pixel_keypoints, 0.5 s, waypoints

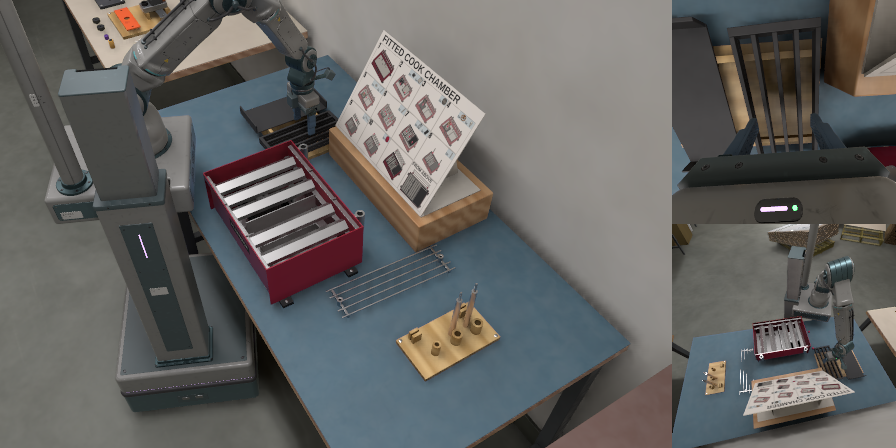R -94 -300 1861, 0 68 73, 53 62 -58, 74. Base. Camera 1252, 0 -68 -74

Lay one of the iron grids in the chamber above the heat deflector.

R466313514460349513476374514 B500500500
